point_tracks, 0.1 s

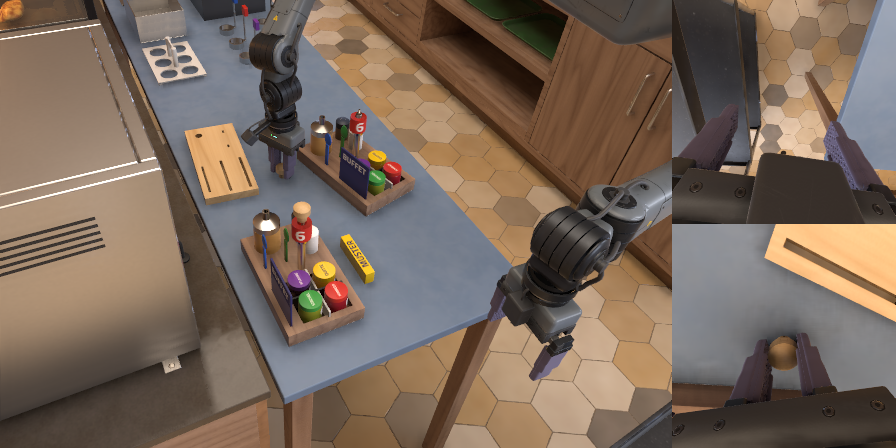R -124 -128 1283, -5 70 71, -82 -44 37, 28. L 264 168 798, -5 70 71, -38 -67 64, 94. Base. Camera 851, 5 -70 -71
0: (280.5, 125.0, 1.197)
1: (289.6, 172.0, 1.273)
2: (273.3, 163.6, 1.292)
10: (544.4, 288.4, 0.713)
11: (495.4, 309.2, 0.834)
12: (542.1, 372.9, 0.762)
base: (0.000, 0.000, 0.000)

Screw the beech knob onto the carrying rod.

0: (280.4, 121.2, 1.190)
1: (284.8, 166.2, 1.272)
2: (278.0, 162.7, 1.279)
